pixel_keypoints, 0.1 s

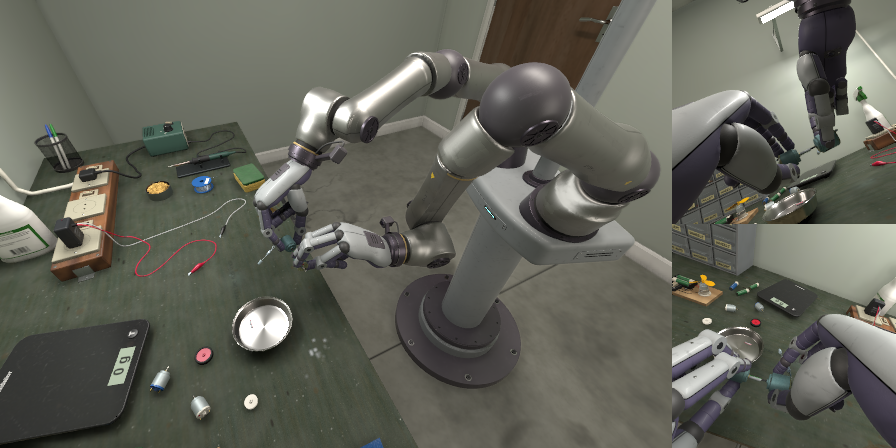R -95 32 582, 12 90 41, -92 25 -29, 0, tips 16 33 137, 24 66 138, 6 31 78, -11 28 70. L -57 67 550, -88 44 19, 42 51 75, 17, tips 17 -35 137, 24 -69 138, 5 -69 138, -11 -28 70. Camera 524, 0 -73 -68

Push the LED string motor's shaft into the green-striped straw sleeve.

R438434499t505513497i499488496m500500500r500500500 L527511500474560503462546496t500500500i500498500m500499500r500500501
